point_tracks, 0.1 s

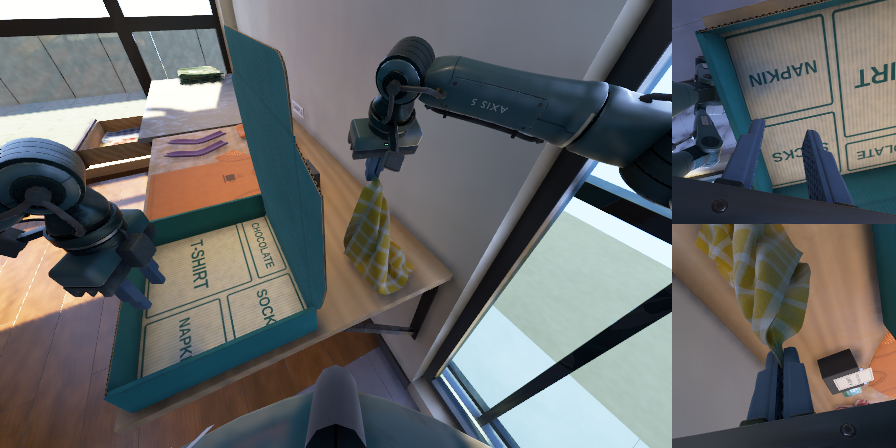R 73 -102 516, -8 45 89, -98 13 -15, 2. L -293 102 400, 0 72 70, 0 -70 72, 34. Base. Head 0 41. Camera 1340, 0 -75 -66
0: (386.6, 125.1, 0.409)
1: (376.5, 171.8, 0.517)
2: (365.9, 172.9, 0.514)
10: (97.9, 236.1, 0.317)
11: (156.0, 274.2, 0.420)
12: (137.9, 304.6, 0.381)
base: (0.000, 0.000, 0.000)
head: (-0.001, 0.722)

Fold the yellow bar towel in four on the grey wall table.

0: (395.5, 106.6, 0.376)
1: (382.6, 157.4, 0.487)
2: (370.9, 158.5, 0.484)
10: (97.8, 235.9, 0.317)
11: (155.9, 274.0, 0.420)
12: (137.8, 304.4, 0.381)
head: (-0.001, 0.723)
